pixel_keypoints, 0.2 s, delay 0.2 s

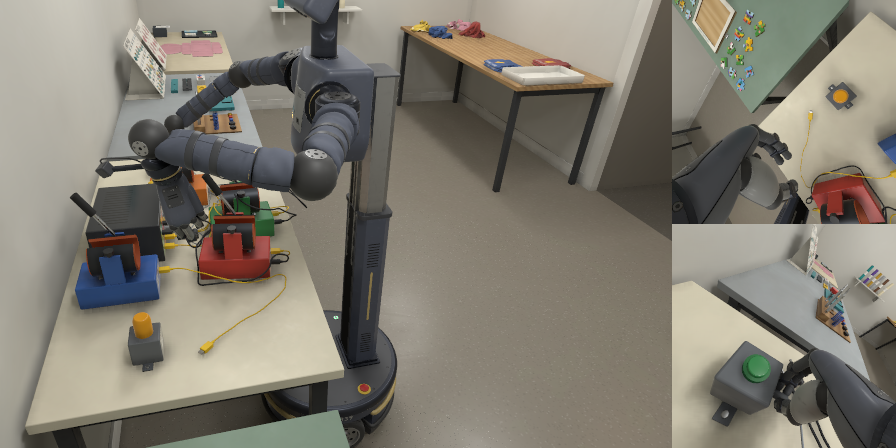R -655 -252 2040, -11 86 51, -23 -52 82, 6, tips 12 35 124, 22 55 125, 5 57 125, -10 43 56, -22 42 51. L -322 -2 1094, 4 29 96, -31 -91 29, 29, tips 15 -25 124, 23 -68 126, 6 -69 125, -10 -40 66, -22 -39 59. Base. Camera 1711, 4 -85 -52

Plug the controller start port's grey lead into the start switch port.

R335364498336408501336405496t508525490i498489496m500489494r500500500l500500500 L331471500348480501354515499t499501500i500499500m500500500r500500500l501500499 B500500500
